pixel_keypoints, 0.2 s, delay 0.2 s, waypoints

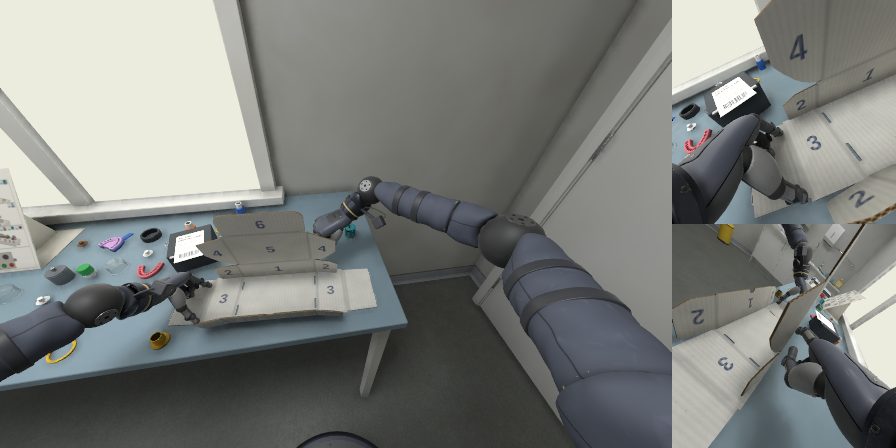R -32 82 655, -15 79 60, -94 7 -33, 0, tips 30 83 86, 27 144 96, 5 41 64, -10 37 59, -21 38 55. L -357 203 594, 31 69 65, 11 65 -75, 62, tips 17 7 124, 16 -98 126, 6 -44 71, -10 -40 62, -21 -39 56. Base. Camera 551, 0 -76 -65

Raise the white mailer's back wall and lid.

R456526454466569465460571472t500500500i505497504m500500500r500500500l500500501 L334586526364639532373605511t499478502i500513502m500500494r500499495l500499496 B500500500
